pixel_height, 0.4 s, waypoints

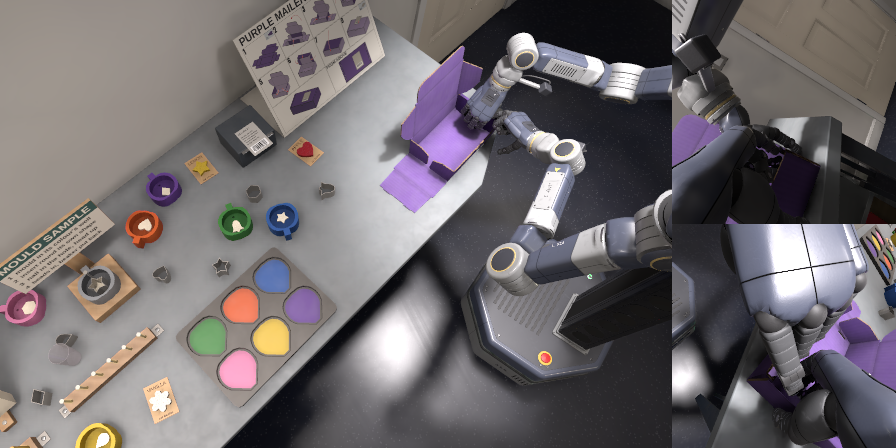R 417 1158 833, 6 95 31, -58 28 -76, 9, tips 14 39 123, 21 63 125, 5 62 124, -12 61 121, -28 61 109. L 448 1127 758, -43 87 25, 17 35 -92, 55, tips 15 -2 125, 11 -101 123, 6 -44 74, -10 -40 66, -21 -39 60. Base. Camera 1183, 0 92 40, 100 -1 0

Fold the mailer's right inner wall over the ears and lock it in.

R480118024500500500497t500503499i500498500m500500500r500500500l500499500 L494139033495499499487t500500500i507521503m501500500r501500500l500500500
